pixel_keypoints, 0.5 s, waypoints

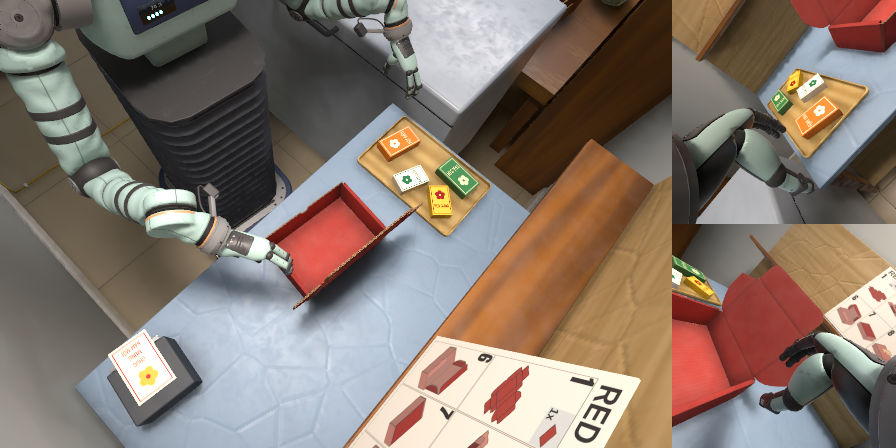R -118 71 746, 26 46 85, 91 17 -38, 51, tips 12 8 104, 18 72 105, 3 72 105. L 152 -345 986, -9 36 93, -66 -72 21, 72, tips 13 3 104, 18 -81 105, 4 -82 105. Base. Camera 903, 9 -36 -93

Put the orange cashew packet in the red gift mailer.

R407514503420550504455562501t500500500i500500499m500500500 L573234502548270503574309501t499501500i500500501m500500500 B535523416
